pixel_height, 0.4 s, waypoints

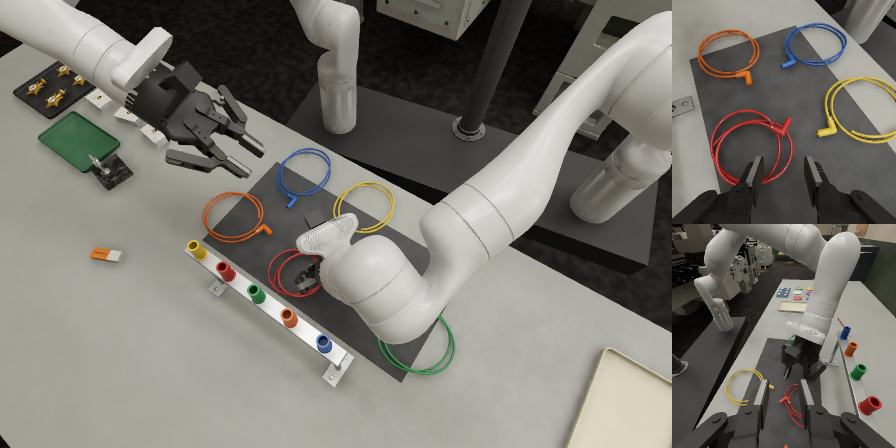R -151 410 335, 76 55 -34, -43 3 -90, 32. L -44 618 253, -24 86 44, 88 0 48, 43. Camera 678, -4 88 47, 100 5 0

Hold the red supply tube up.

R241154268 L324264025500500500500
